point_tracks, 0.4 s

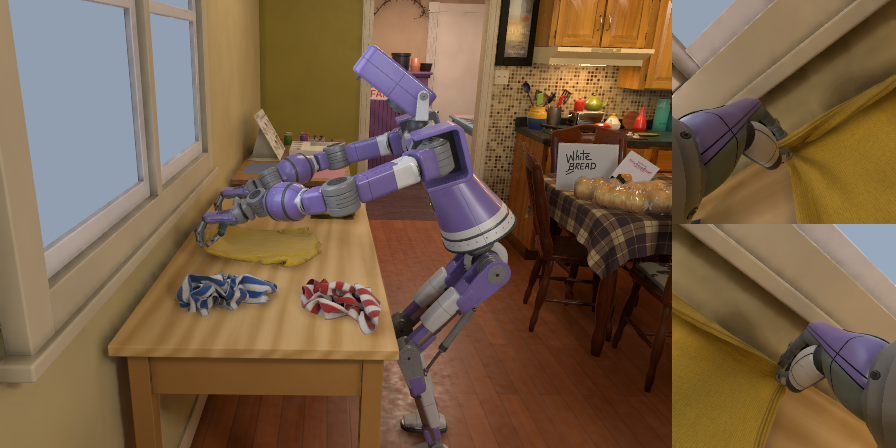R -410 -29 2011, -43 86 27, -90 -40 -15, 0, tips 17 42 122, 21 58 125, 4 57 125, -13 52 121. L -406 57 1737, -43 86 27, 90 40 14, 1, tips 15 -40 123, 20 -56 125, 4 -56 125, -12 -51 122. Base. Camera 1450, 2 -95 -30
0: (234.3, 185.7, 1.979)
1: (224.4, 216.1, 2.013)
2: (219.1, 213.8, 2.010)
3: (0.017, 0.042, 0.122)
4: (0.021, 0.058, 0.125)
5: (0.004, 0.057, 0.125)
6: (-0.013, 0.052, 0.121)
10: (219.4, 207.9, 1.705)
11: (208.3, 242.6, 1.738)
12: (201.9, 239.9, 1.735)
13: (0.015, -0.040, 0.123)
14: (0.020, -0.056, 0.125)
15: (0.004, -0.056, 0.125)
16: (-0.012, -0.051, 0.122)
base: (0.000, 0.000, 0.000)

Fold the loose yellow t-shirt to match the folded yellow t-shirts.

0: (232.1, 189.1, 1.982)
1: (221.9, 219.3, 2.016)
2: (216.8, 217.0, 2.013)
3: (0.017, 0.052, 0.119)
4: (0.021, 0.049, 0.122)
5: (0.004, 0.054, 0.123)
10: (217.0, 211.9, 1.708)
11: (205.7, 246.5, 1.742)
12: (199.7, 243.9, 1.739)
13: (0.017, -0.052, 0.118)
14: (0.020, -0.048, 0.122)
15: (0.004, -0.052, 0.123)
16: (-0.012, -0.052, 0.122)
